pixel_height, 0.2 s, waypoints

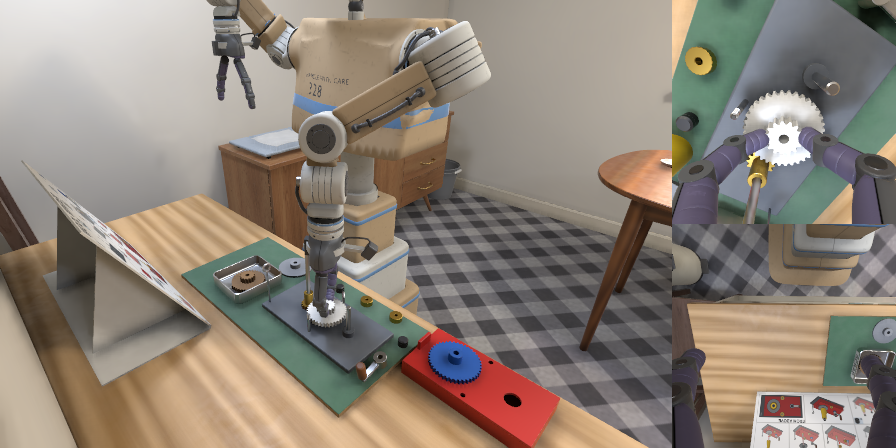R -251 184 1021, 0 100 0, 68 0 -73, 126, tips 0 -74 146, 0 74 147. L -18 463 571, 0 100 0, -22 0 -97, 23, tips 0 20 146, 0 -20 146. Base. Camera 522, 0 47 88, 100 0 0

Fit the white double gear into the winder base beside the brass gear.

R234098339500500500500i500500500 L326307047500500500498t500501500i500499500 B501500500
